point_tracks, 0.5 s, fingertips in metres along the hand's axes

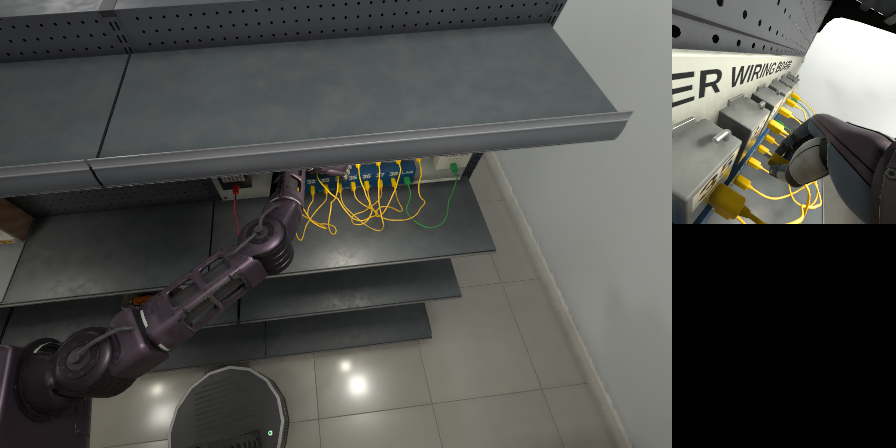R 4 -152 947, 9 24 97, 98 -18 -5, 9, tips 13 29 105, 17 51 105, 4 50 105, -11 46 102, -23 47 92. Base. Camera 2001, -1 -50 -87
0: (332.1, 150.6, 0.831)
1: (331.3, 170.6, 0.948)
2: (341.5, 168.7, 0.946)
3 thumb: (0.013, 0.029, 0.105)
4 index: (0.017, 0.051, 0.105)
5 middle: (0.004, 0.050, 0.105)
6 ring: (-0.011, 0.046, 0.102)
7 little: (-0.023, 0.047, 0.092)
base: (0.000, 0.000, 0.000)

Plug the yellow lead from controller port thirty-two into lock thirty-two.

0: (331.0, 145.2, 0.840)
1: (332.0, 165.1, 0.957)
2: (338.8, 163.7, 0.956)
3 thumb: (0.013, 0.042, 0.100)
4 index: (0.017, 0.042, 0.102)
5 middle: (0.004, 0.047, 0.103)
6 ring: (-0.010, 0.045, 0.101)
